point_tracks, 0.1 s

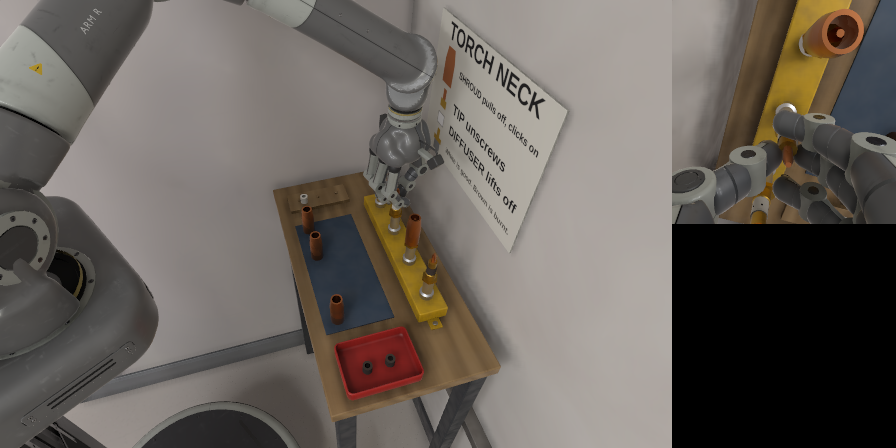R 126 -68 895, 3 68 73, -86 39 -33, 8, tips 0 -13 175, 30 0 173, 0 18 179, -30 2 173. Base. Camera 1611, -3 -69 -73
0: (400.4, 143.6, 0.807)
1: (401.0, 188.1, 0.900)
2: (390.0, 193.1, 0.890)
3: (0.000, -0.013, 0.175)
4: (0.030, 0.000, 0.173)
5: (0.000, 0.018, 0.179)
6: (-0.030, 0.002, 0.173)
base: (0.000, 0.000, 0.000)

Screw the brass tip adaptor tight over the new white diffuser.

0: (401.0, 145.9, 0.804)
1: (402.6, 190.1, 0.897)
2: (389.7, 196.0, 0.886)
3: (0.000, -0.015, 0.174)
4: (0.030, 0.005, 0.173)
5: (0.000, 0.023, 0.179)
6: (-0.030, 0.007, 0.173)
